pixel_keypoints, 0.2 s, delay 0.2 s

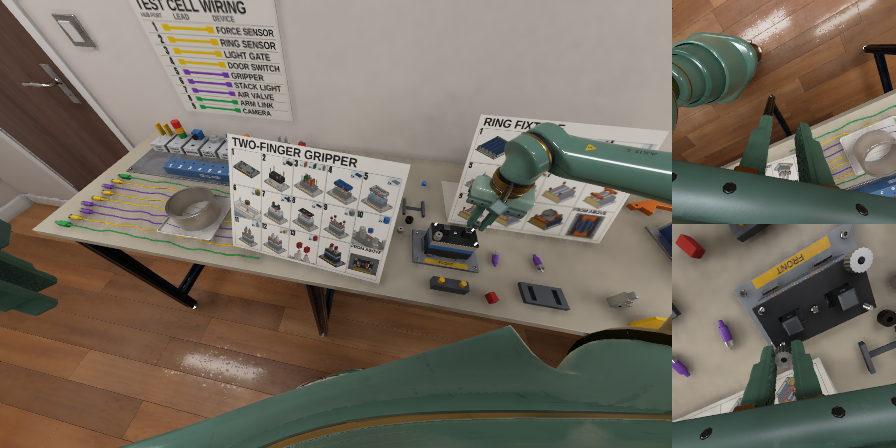R 351 -1 557, 1 61 79, -90 -35 27, 17. L -348 80 261, 0 61 79, -62 -62 48, 25. Base. Camera 552, 0 -61 -80

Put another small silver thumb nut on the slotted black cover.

R665449513642503515633498507 L092512500
